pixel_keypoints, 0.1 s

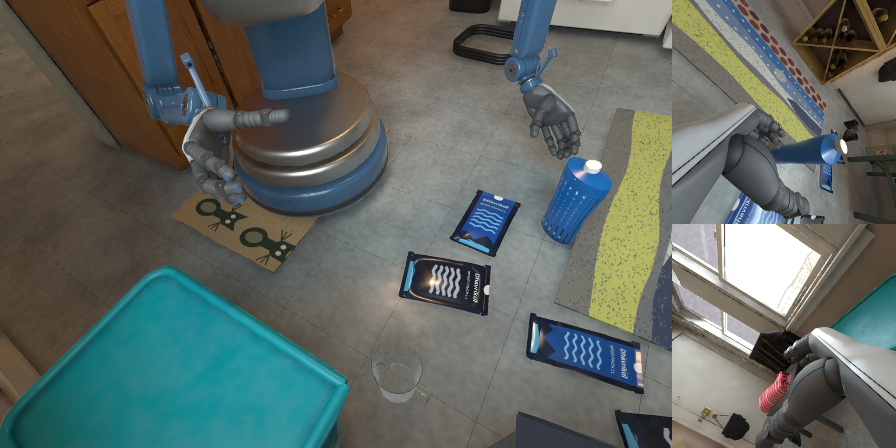R -134 -133 587, 88 17 -45, -41 75 -52, 136, tips 21 -16 175, 30 148 177, 6 149 178, -18 150 173, -40 147 146. L 660 -251 1064, -26 91 -33, -92 -34 -21, 121, tips 21 5 177, 30 -138 178, 6 -137 178, -18 -138 173, -39 -136 151. Camera 1009, -14 -61 -78

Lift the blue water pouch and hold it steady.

R369374500443340500393428500t500500500 L712333513698370509735387498t500500500m500500500r500500500l499496498
